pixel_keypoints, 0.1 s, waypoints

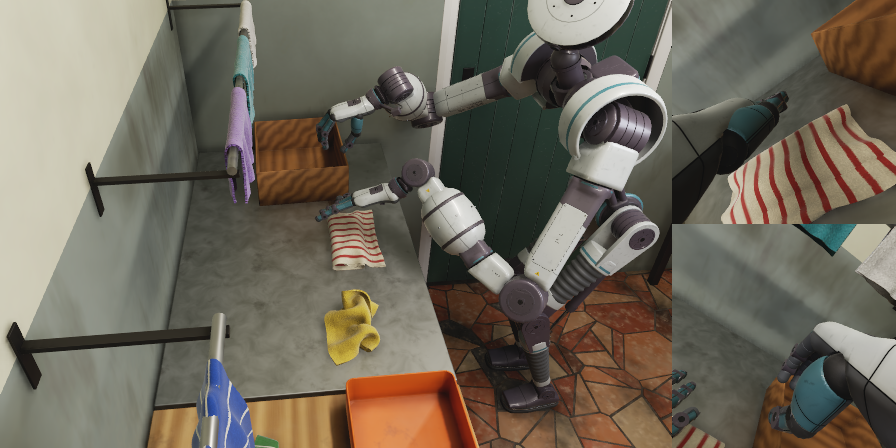R -3 -239 1757, -30 78 55, -95 -19 -25, 36, tips 22 30 153, 30 86 155, 6 86 155. L 70 7 1761, -22 80 56, 97 12 21, 34, tips 72 -128 91, 37 -175 123, 6 -189 126. Base. Camera 1913, -1 -80 -60

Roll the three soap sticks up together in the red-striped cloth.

R511329500507384500489378500t500500500i500500500m500500500 L512443488520492489500493492t499500500i500498497m500501501 B500500500
